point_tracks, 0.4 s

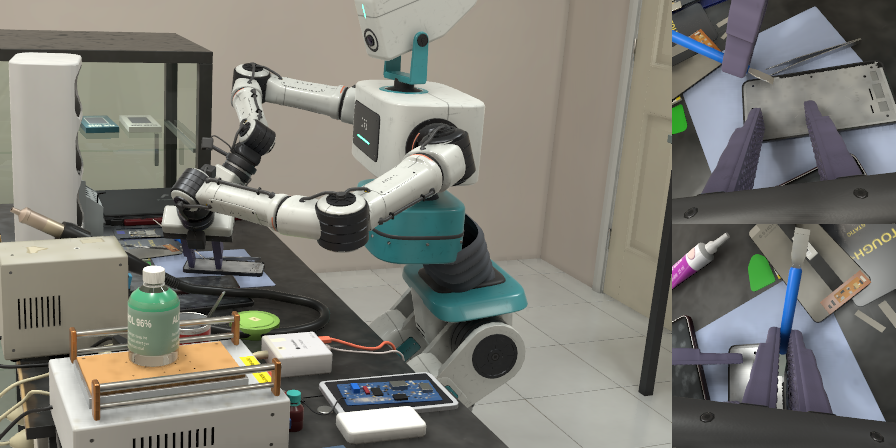R -298 40 2036, -52 85 -7, 15 18 97, 9. L -261 73 1971, -2 52 85, 100 6 -1, 42. Base. Camera 646, 5 -96 -27
0: (221.4, 193.1, 2.044)
1: (188.5, 241.3, 2.021)
2: (192.7, 243.6, 2.050)
10: (198.8, 228.8, 1.868)
11: (219.9, 260.7, 1.970)
12: (188.9, 258.7, 1.971)
base: (0.000, 0.000, 0.000)

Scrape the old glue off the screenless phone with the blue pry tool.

0: (230.8, 194.3, 2.045)
1: (199.2, 243.2, 2.026)
2: (201.9, 244.7, 2.045)
10: (198.6, 232.7, 1.870)
11: (219.8, 265.1, 1.971)
12: (188.8, 263.3, 1.971)
